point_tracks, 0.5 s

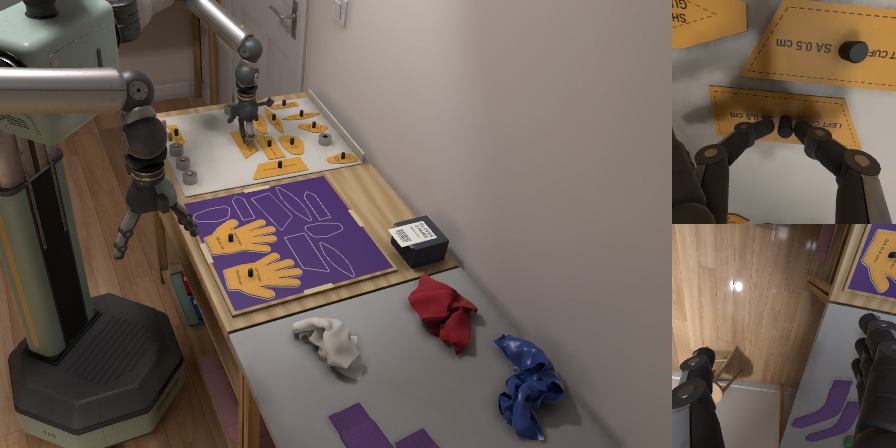R -356 27 1270, -10 77 63, 75 -36 56, 126, tips 0 -75 145, 23 74 147, 0 74 147, -23 74 147. L -301 -290 2150, -12 74 66, 43 63 -64, 17, tips 0 18 145, 23 -103 129, 0 -16 146, -23 -98 134. Base. Camera 1197, 10 -77 -63
0: (148.9, 187.6, 1.193)
1: (119.1, 250.8, 1.229)
2: (186.4, 223.1, 1.310)
3: (0.000, -0.075, 0.145)
4: (0.023, 0.074, 0.147)
5: (0.000, 0.074, 0.147)
6: (-0.023, 0.074, 0.147)
10: (245.4, 104.8, 2.071)
11: (246.4, 139.0, 2.138)
12: (242.6, 133.0, 2.162)
13: (0.000, 0.018, 0.145)
14: (0.023, -0.103, 0.129)
15: (0.000, -0.016, 0.146)
16: (-0.023, -0.098, 0.134)
base: (0.000, 0.000, 0.000)

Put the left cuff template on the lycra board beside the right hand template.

0: (148.8, 187.6, 1.193)
1: (119.0, 250.8, 1.229)
2: (186.4, 223.1, 1.310)
10: (245.2, 105.0, 2.071)
11: (245.2, 137.8, 2.143)
12: (243.2, 134.5, 2.156)
13: (0.000, 0.007, 0.141)
14: (0.023, -0.099, 0.132)
15: (0.000, 0.000, 0.141)
16: (-0.023, -0.099, 0.133)
base: (0.000, 0.000, -0.001)
